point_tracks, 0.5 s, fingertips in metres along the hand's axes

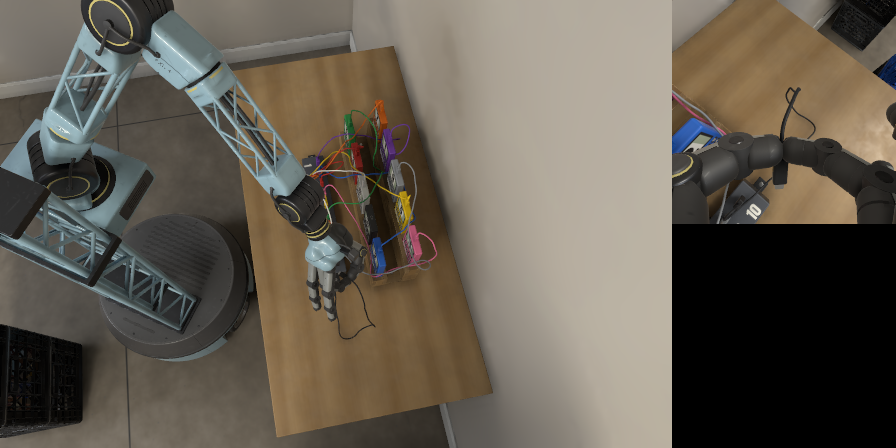R 35 139 1205, 40 69 60, -67 67 -32, 0, tips 0 -13 158, 30 96 176, 0 7 160, -30 96 176. Base. Camera 1420, 0 -35 -94
0: (329.0, 247.4, 1.133)
1: (351.8, 276.9, 1.208)
2: (346.3, 282.6, 1.201)
3 thumb: (0.000, -0.013, 0.158)
4 index: (0.030, 0.096, 0.176)
5 middle: (0.000, 0.007, 0.160)
6 ring: (-0.030, 0.096, 0.176)
base: (0.000, 0.000, 0.000)

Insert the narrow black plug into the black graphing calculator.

0: (316.4, 231.6, 1.161)
1: (354.4, 261.1, 1.192)
2: (349.6, 267.4, 1.186)
3 thumb: (0.000, -0.008, 0.155)
4 index: (0.030, 0.095, 0.176)
5 middle: (0.000, -0.001, 0.155)
6 ring: (-0.030, 0.095, 0.176)
